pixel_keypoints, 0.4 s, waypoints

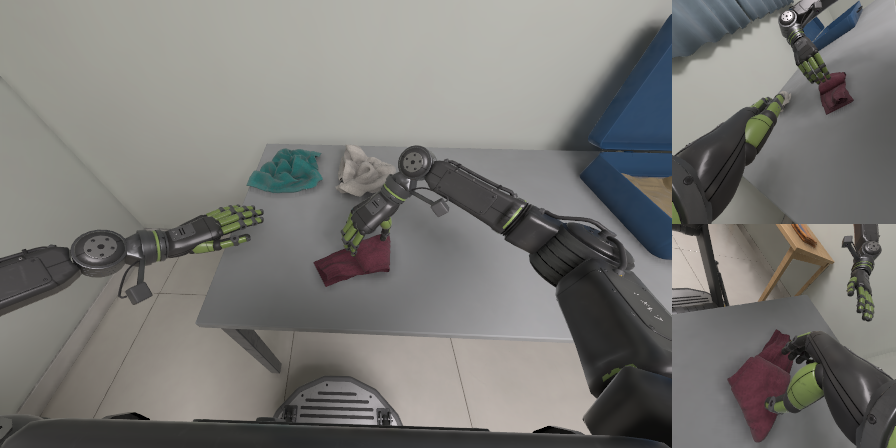R 81 48 611, 1 64 77, -90 35 -28, 73, tips 15 3 125, 21 92 126, 4 90 125, -12 90 122, -27 90 109. L -237 61 565, 33 39 86, -71 70 -4, 29, tips 55 -104 74, 27 -143 97, 4 -153 102, -18 -145 97, -40 -123 85. Base. Head 1 50. Camera 1331, 0 -64 -77

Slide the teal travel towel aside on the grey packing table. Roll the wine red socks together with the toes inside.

R534493548543528537514546546t500504500i500494500m500496500r500497500l500498500 L354510500391547500404528500t500500500i500500500m500501501r500500500 B500500500
